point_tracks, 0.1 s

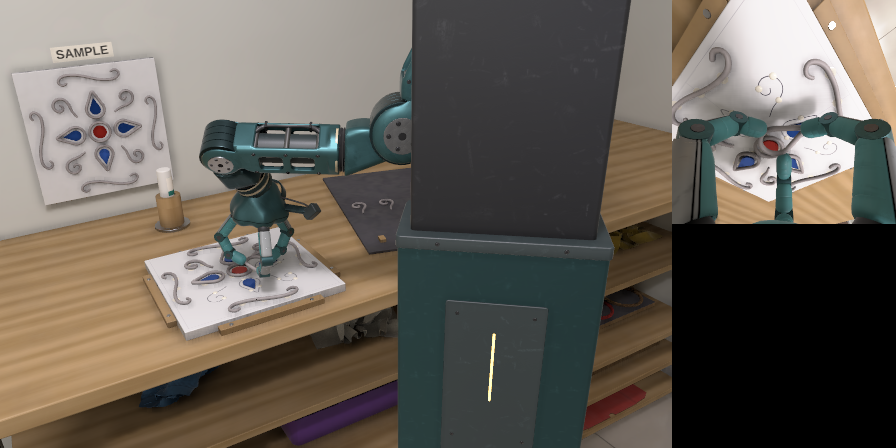R -135 74 1062, -7 90 43, -67 28 -69, 43, tips 0 -30 137, 25 15 137, -26 15 137. Base. Camera 538, -4 -91 -41
0: (258.1, 202.2, 1.011)
1: (270.8, 259.9, 1.084)
2: (243.1, 271.7, 1.041)
3: (0.000, -0.030, 0.137)
4: (0.025, 0.015, 0.137)
5: (-0.026, 0.015, 0.137)
base: (0.000, 0.000, 0.000)

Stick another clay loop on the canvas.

0: (245.9, 211.7, 1.003)
1: (261.9, 269.8, 1.070)
2: (243.3, 281.9, 1.034)
3: (0.000, -0.025, 0.135)
4: (0.020, 0.012, 0.134)
5: (-0.021, 0.012, 0.134)
